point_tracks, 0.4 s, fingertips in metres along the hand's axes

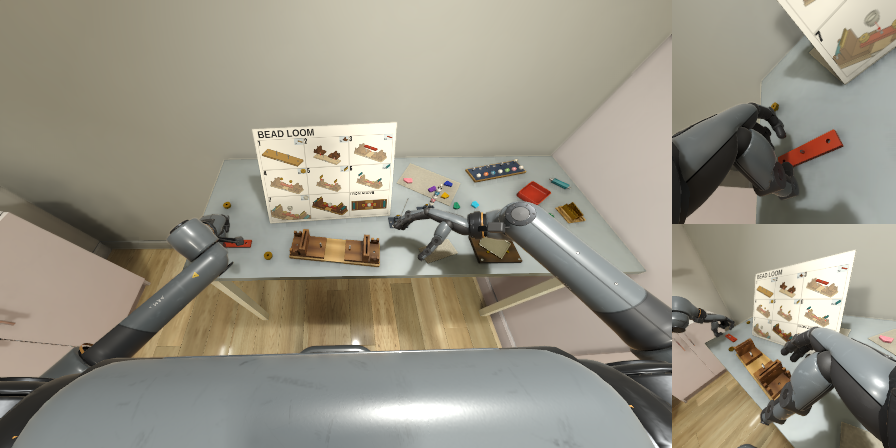R 195 40 582, -69 63 36, -44 -75 49, 84, tips 17 -4 124, 28 96 125, 6 97 125, -17 97 121. L -350 47 698, -17 54 82, 23 84 -50, 23, tips 17 -19 107, 26 -73 109, 6 -44 75, -13 -40 67. Base. Camera 649, 0 -55 -83
0: (450.2, 208.1, 0.539)
1: (422.6, 254.9, 0.556)
2: (398.3, 223.2, 0.607)
3 thumb: (0.017, -0.004, 0.124)
4 index: (0.028, 0.096, 0.125)
5 middle: (0.006, 0.097, 0.125)
6 ring: (-0.017, 0.097, 0.121)
10: (211.9, 216.3, 0.599)
11: (222.6, 244.1, 0.688)
12: (222.9, 232.2, 0.709)
13 thumb: (0.017, -0.019, 0.107)
14 index: (0.026, -0.073, 0.109)
15 middle: (0.006, -0.044, 0.075)
16 ring: (-0.013, -0.040, 0.067)
base: (0.000, 0.000, 0.000)

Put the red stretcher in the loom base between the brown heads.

0: (449.9, 208.3, 0.540)
1: (422.5, 255.1, 0.557)
2: (398.2, 223.5, 0.608)
4 index: (0.028, 0.097, 0.125)
10: (213.9, 216.9, 0.605)
11: (224.2, 244.5, 0.693)
12: (224.5, 232.6, 0.714)
